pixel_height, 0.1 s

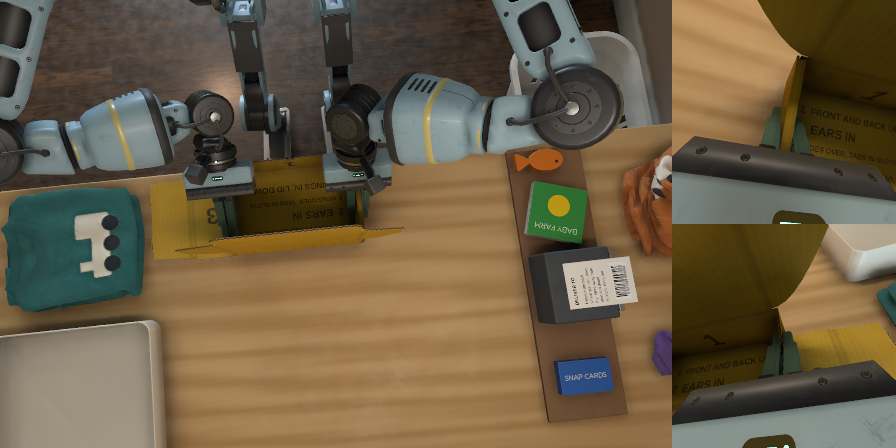R -183 894 120, 9 51 -85, -99 -1 -11, 2. L 43 916 163, 6 82 -57, -99 0 -11, 10. Base. Camera 942, 0 99 15, 100 0 0

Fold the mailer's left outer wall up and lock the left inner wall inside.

R229232041499500502515 L357211022497500499499 B500500500
